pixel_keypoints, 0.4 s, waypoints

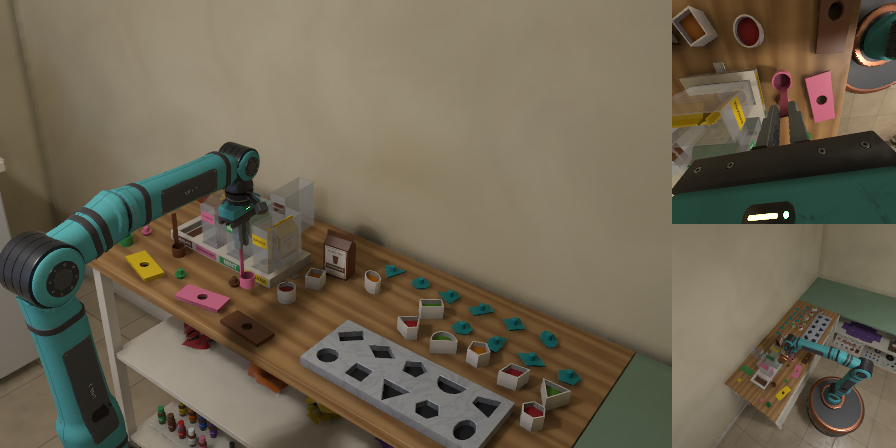R -239 46 1801, -3 86 50, -52 42 -74, 13. Base. Camera 1103, 2 -87 -50

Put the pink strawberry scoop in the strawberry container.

R393370492400434489391438496 B500500500
